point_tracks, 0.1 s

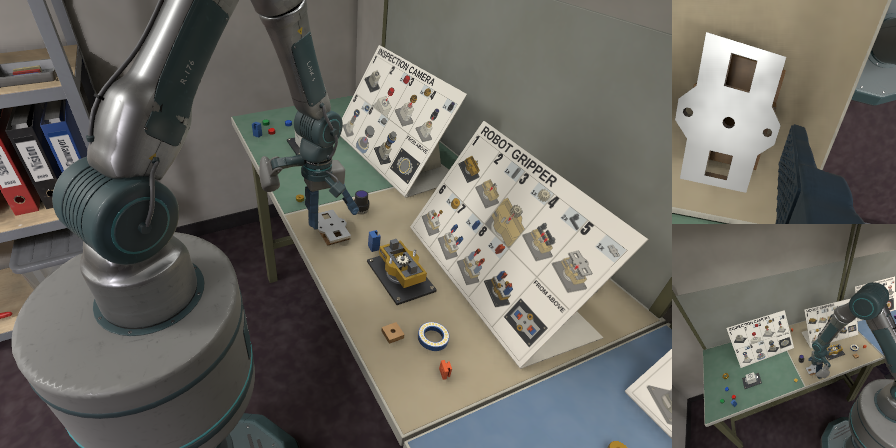R -47 -6 1052, -5 78 62, -92 21 -33, 87. Base. Camera 706, 0 -77 -63
0: (316.0, 177.5, 0.978)
1: (335.8, 215.8, 1.070)
2: (293.6, 225.1, 1.035)
base: (0.000, 0.000, 0.000)

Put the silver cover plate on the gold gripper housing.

0: (316.2, 178.7, 0.980)
1: (335.9, 216.8, 1.072)
2: (293.8, 226.1, 1.037)
